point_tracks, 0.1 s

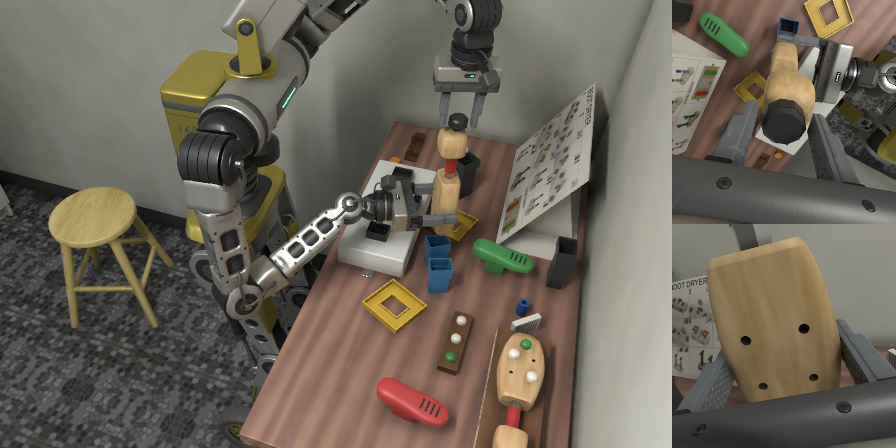R 235 -44 1229, 100 -5 4, 6 70 -72, 83. L 228 -193 1082, -1 71 70, -100 -2 1, 46. Base. Camera 1037, -1 -71 -70
0: (389.7, 205.0, 1.225)
1: (441.5, 186.5, 1.266)
2: (451.1, 219.2, 1.192)
10: (468.2, 60.6, 0.998)
11: (439.6, 118.9, 1.082)
12: (475.3, 119.4, 1.082)
base: (0.000, 0.000, 0.000)

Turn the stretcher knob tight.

0: (389.7, 204.7, 1.224)
1: (441.9, 187.7, 1.262)
2: (450.6, 217.2, 1.195)
10: (468.0, 60.6, 0.998)
11: (439.6, 119.0, 1.082)
12: (475.3, 119.4, 1.082)
